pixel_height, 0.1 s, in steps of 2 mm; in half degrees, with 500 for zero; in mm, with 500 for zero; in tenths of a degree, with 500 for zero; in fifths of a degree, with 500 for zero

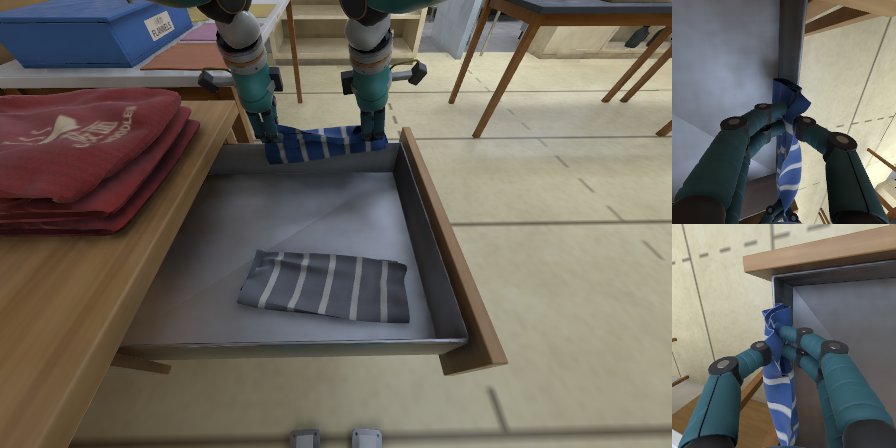R 74 249 440, 16 93 33, 3 33 -94, 0, tips 0 -11 145, 12 3 146, -12 3 146. L -128 249 432, 0 94 33, -1 -33 94, 0, tips 0 10 145, 12 -4 147, -12 -4 146. Base. Head 0 52. Camera 1038, 0 79 62, 100 0 0

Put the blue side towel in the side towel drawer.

R368139382502500500500t500525486i500480488m500480489 L276142381501500500500t500472483i500523487m500520489 B500500500 E500500
